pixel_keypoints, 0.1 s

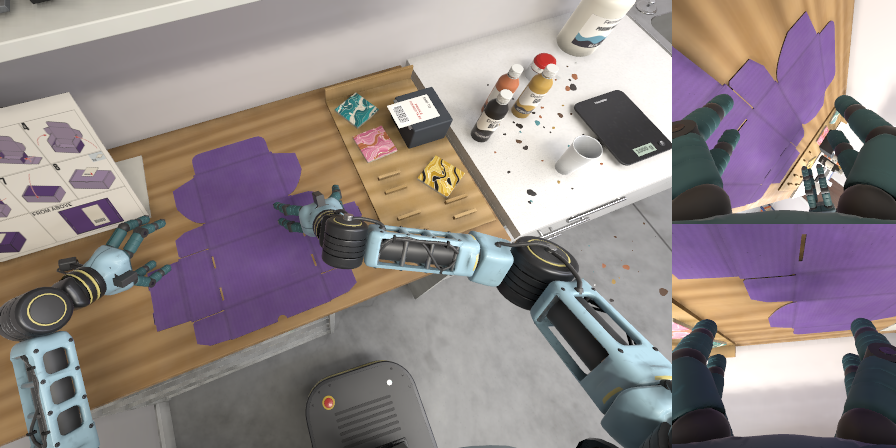R -57 -41 705, -32 -31 90, -93 30 -23, 112, tips 19 -66 131, 19 66 131, -19 66 131, -19 -66 131. L -366 44 658, 27 -38 88, 11 -90 -42, 87, tips 19 52 131, 19 -52 131, -19 -52 131, -19 52 131. Base. Camera 1638, 1 -39 -92

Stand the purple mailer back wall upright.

R490478585501445571448469573t500500500i500500500m500500500r500500500 L270564558312490557324551543t500493501i500510501m500510501r500490501 B500500500
